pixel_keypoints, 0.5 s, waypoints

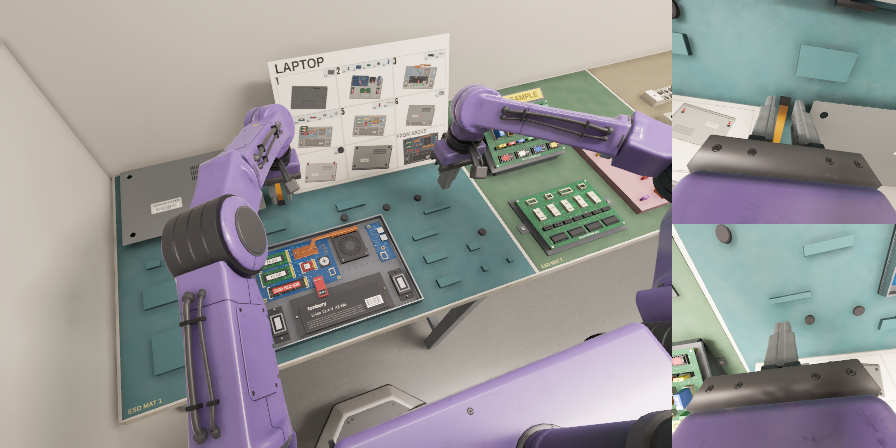R 251 -99 830, -2 54 84, -94 27 -20, 0. L -129 -68 844, -3 54 84, -96 22 -17, 25. Base. Camera 712, 2 -54 -84

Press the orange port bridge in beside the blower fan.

R623379500 L438412521435466519453460518 B500500500
